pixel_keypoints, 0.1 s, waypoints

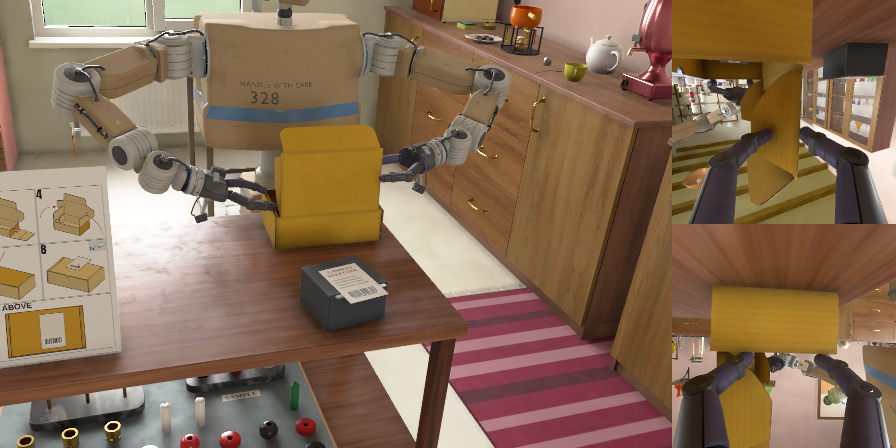R -152 -57 1474, 87 20 44, -32 -44 84, 70, tips 0 -44 147, 0 43 146. L 89 -109 1458, -80 31 -52, 60 40 -69, 29, tips 0 25 147, 0 -20 148. Base. Camera 1497, 6 -89 -44

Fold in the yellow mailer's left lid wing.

R378448505435482503424455507t500498499i500499501 L574404493536429498528422488t500488496i500513494 B500500500
